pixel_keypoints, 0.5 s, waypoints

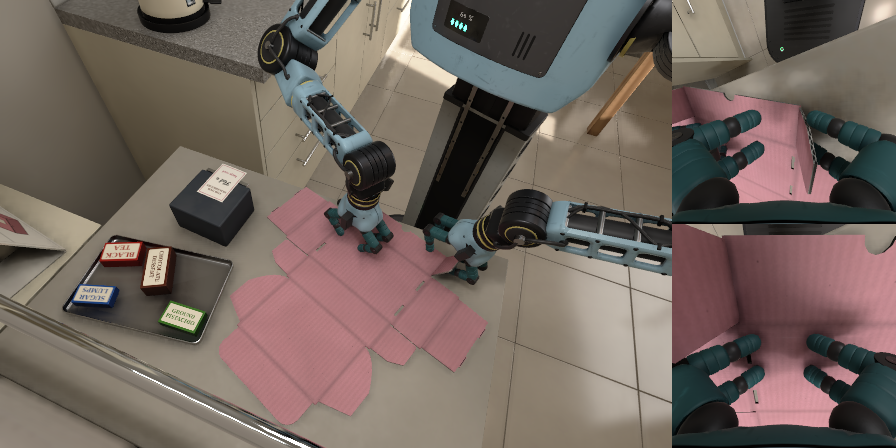R 42 30 801, -6 58 81, 75 57 -35, 40, tips 19 -28 112, 19 28 112, -19 28 112, -19 -28 112. L 213 62 759, -33 32 89, 67 74 -2, 40, tips 19 28 112, 19 -28 112, -19 -28 112, -19 28 112. Base. Camera 666, 5 -58 -81

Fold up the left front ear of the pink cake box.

R526465493507504495531531493t500498501i500504502m500505502r500498502 L626506524594542525575506516t500500500i500499501m500500500r500500499 B500500500
